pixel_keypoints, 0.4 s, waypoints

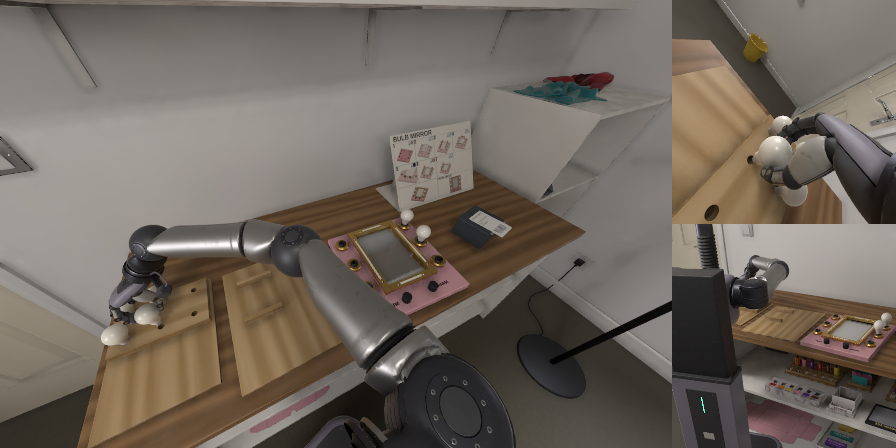R -437 203 515, 0 73 68, -89 31 -34, 39, tips 13 14 104, 20 66 105, 5 66 105, -9 35 47. Base. Head -40 43. Camera 602, 0 -73 -68

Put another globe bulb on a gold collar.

R331569539367608528346620538t500516497i499492499m500492498r500501500 B500499500
